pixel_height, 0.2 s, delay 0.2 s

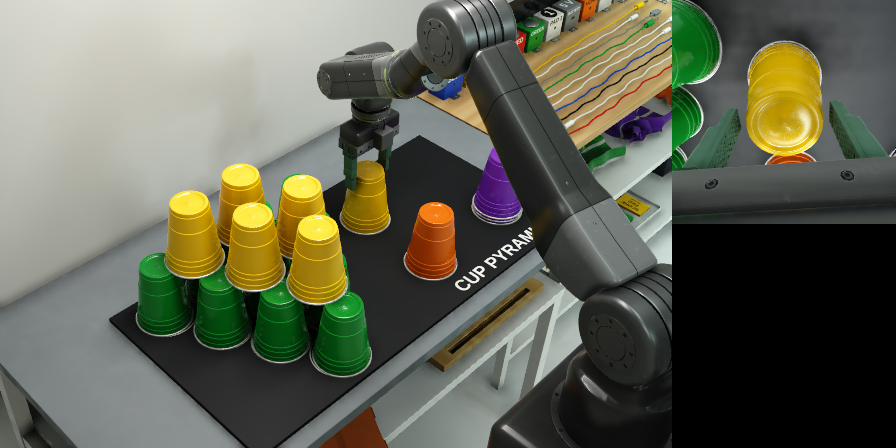R 81 1022 1348, 0 100 -1, 71 0 71, 77. Base. Camera 1143, 1 65 76, 100 -2 0

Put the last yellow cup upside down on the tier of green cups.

R366178107501500500497
